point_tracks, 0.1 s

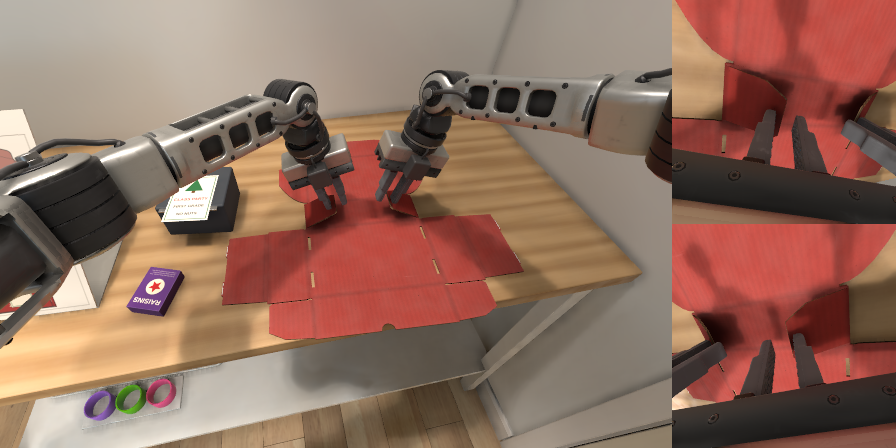R 100 -56 620, -30 65 70, 95 11 30, 22. L -2 -46 612, 30 59 75, 95 -29 -15, 20. Base. Head -4 49. Camera 483, 0 -65 -76
0: (416.8, 142.2, 0.536)
1: (377.2, 192.3, 0.614)
2: (396.9, 195.2, 0.626)
10: (311.5, 150.5, 0.523)
11: (343.8, 195.4, 0.609)
12: (323.8, 201.7, 0.615)
base: (0.000, 0.000, 0.000)
head: (-0.071, 0.856)

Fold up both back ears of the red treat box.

0: (431.1, 136.8, 0.494)
1: (384.5, 191.7, 0.572)
2: (416.9, 194.9, 0.588)
10: (306.6, 146.4, 0.479)
11: (344.8, 195.3, 0.567)
12: (310.0, 204.6, 0.573)
head: (-0.070, 0.854)
